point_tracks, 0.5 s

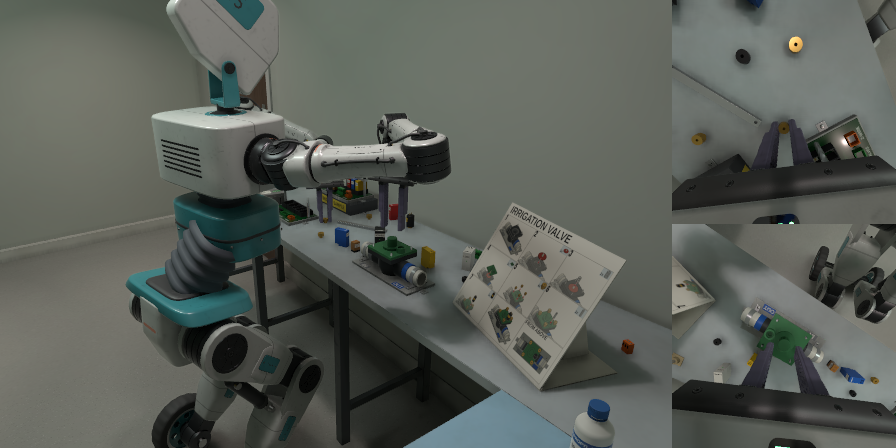R 150 0 1285, 2 93 37, -83 -18 52, 39. L -38 -20 1703, 3 93 36, -98 9 -17, 19. Base. Camera 616, -2 -93 -36
0: (392.7, 179.3, 1.241)
1: (401.8, 225.0, 1.270)
2: (381.8, 220.9, 1.300)
10: (323.2, 184.6, 1.660)
11: (318.9, 217.9, 1.700)
12: (329.7, 216.9, 1.707)
base: (0.000, 0.000, 0.000)

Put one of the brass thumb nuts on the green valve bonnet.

0: (392.7, 179.4, 1.241)
1: (401.8, 225.1, 1.270)
2: (381.8, 221.0, 1.300)
10: (323.0, 168.3, 1.639)
11: (319.2, 202.4, 1.680)
12: (328.8, 201.6, 1.686)
